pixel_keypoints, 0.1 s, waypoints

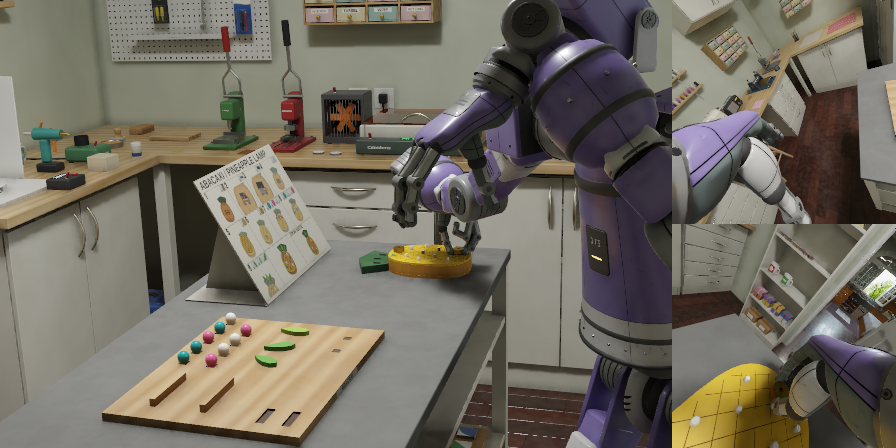R 278 55 2279, 4 96 26, 100 -3 -5, 19, tips 15 30 125, 24 64 126, 6 62 125, -10 43 56. L 129 -19 1160, 4 97 26, 93 -13 35, 96, tips 15 12 123, 21 -106 124, 4 -106 125, -13 -107 122. Base. Camera 1569, -4 -96 -26

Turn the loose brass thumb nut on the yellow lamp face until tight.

R620458500612537495629532505t500499500i500502500m500503500r500500500 L608320499 B500500500
